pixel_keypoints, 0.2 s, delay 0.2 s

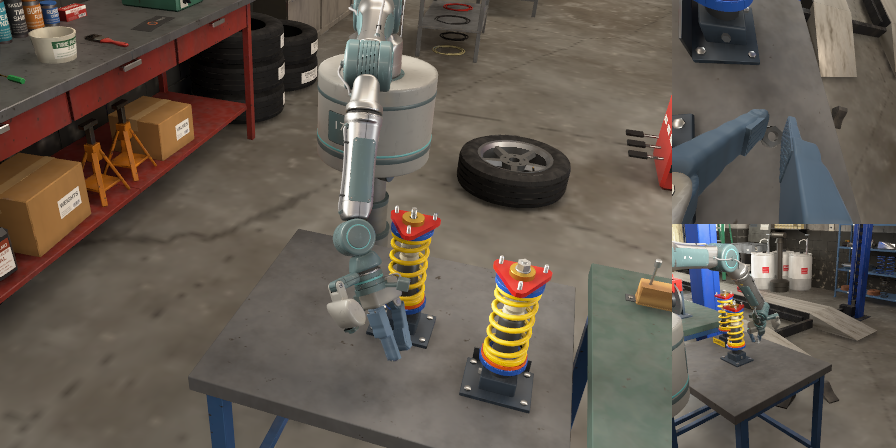R 119 262 1296, 33 94 0, -68 24 -69, 20. Base. Camera 972, 3 -85 -53

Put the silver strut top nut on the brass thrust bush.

R522542483547622481537630486 B500500500
